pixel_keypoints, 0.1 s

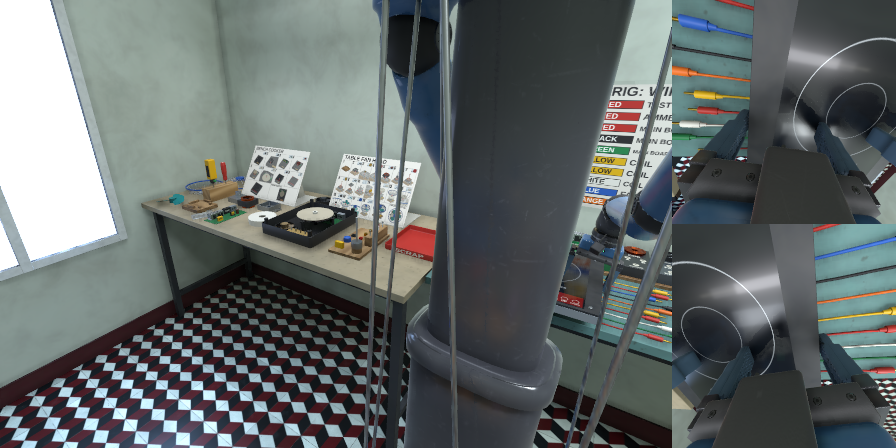R 716 157 1003, -11 88 46, 80 35 -49, 94. L 557 115 1115, 14 95 28, 79 6 -61, 94. Base. Camera 612, -2 -92 -38

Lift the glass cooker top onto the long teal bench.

R759527507718566508762592510 L674502495695558494656552495 B500500500
